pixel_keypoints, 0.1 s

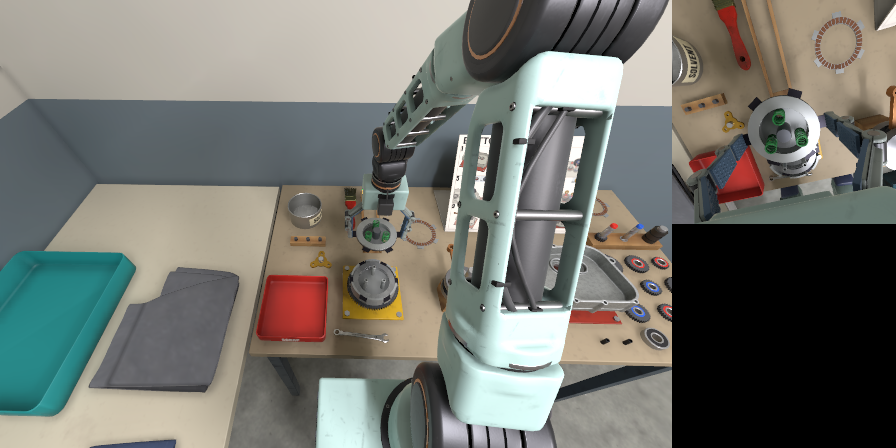R 107 26 771, 0 64 77, 100 2 -1, 126. Base. Camera 753, 0 -63 -77

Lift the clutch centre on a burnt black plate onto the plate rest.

R544456537514501534564503534 B500500500
